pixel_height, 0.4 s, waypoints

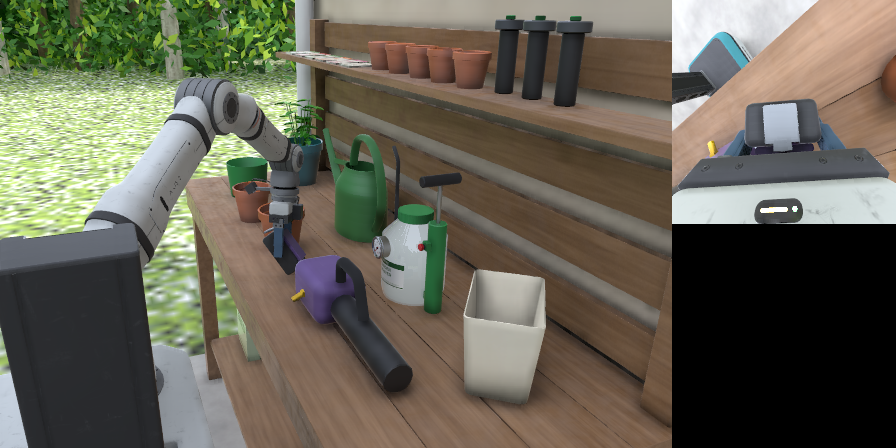R -134 556 1327, -6 98 -16, 14 17 98, 75. Camera 637, 0 35 94, 100 0 0

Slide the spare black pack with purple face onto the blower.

R283246081516505545490
